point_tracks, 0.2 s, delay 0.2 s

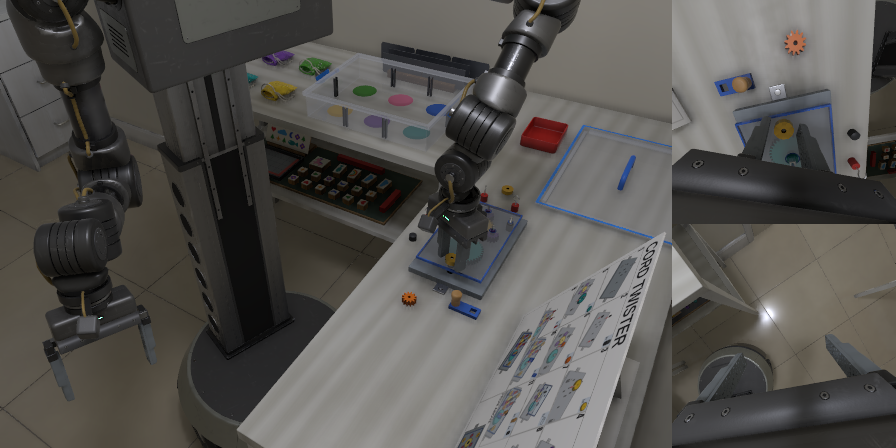R -333 219 841, 8 90 42, -81 30 -50, 110. L 216 62 1061, 4 77 64, -51 -54 67, 37. Base. Camera 789, -4 -77 -64
0: (88.7, 302.6, 0.790)
1: (152.4, 352.7, 0.874)
2: (63.6, 391.1, 0.808)
10: (457.0, 205.8, 0.984)
11: (441.1, 247.7, 1.081)
12: (461.0, 265.3, 1.042)
base: (0.000, 0.000, 0.000)

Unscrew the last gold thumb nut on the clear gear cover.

0: (88.5, 302.4, 0.790)
1: (152.3, 352.5, 0.874)
2: (63.6, 390.9, 0.808)
10: (456.9, 205.7, 0.984)
11: (451.4, 252.7, 1.068)
12: (450.0, 259.9, 1.053)
